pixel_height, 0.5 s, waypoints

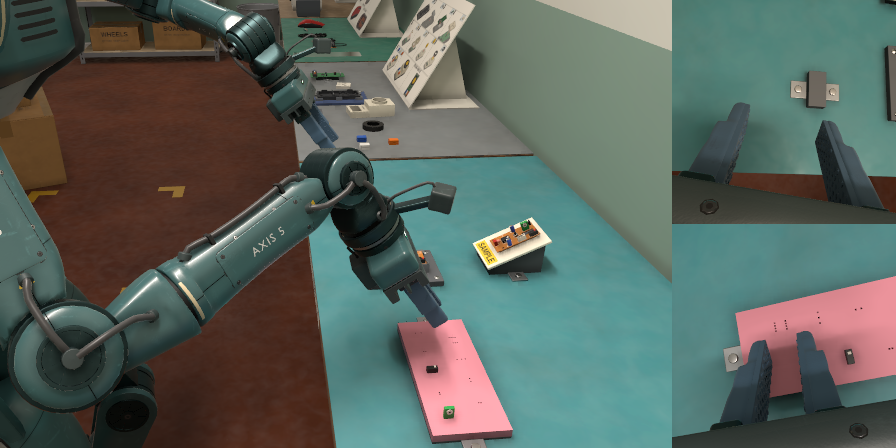R 118 428 603, 56 83 6, 10 1 -100, 20. L -9 360 987, 59 81 -3, -4 -1 -100, 50. Base. Camera 494, 0 46 89, 100 -1 0

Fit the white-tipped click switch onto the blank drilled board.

R434343051500500500500 L328140133 B500500500
